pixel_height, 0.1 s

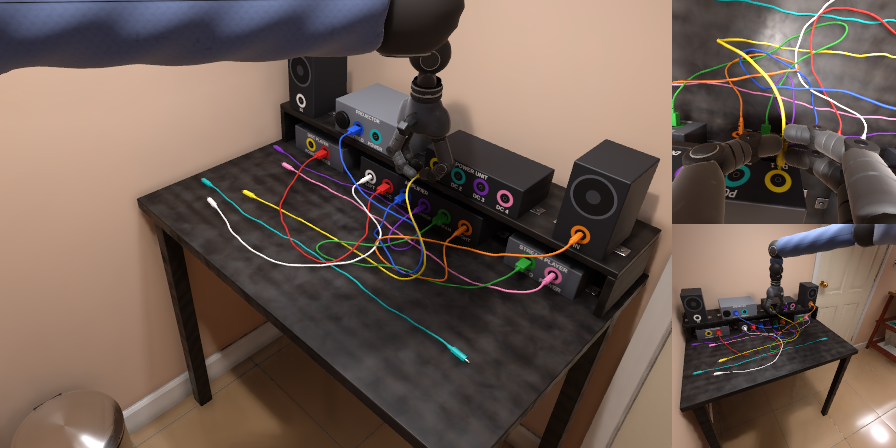R 180 623 1010, 3 100 2, -74 1 67, 0, tips 0 -13 159, 15 9 160, -15 11 161. Base. Camera 775, 1 60 80, 100 -1 0

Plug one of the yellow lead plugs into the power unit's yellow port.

R421173151501499501499t500518488i500486491m500483491 B500500500
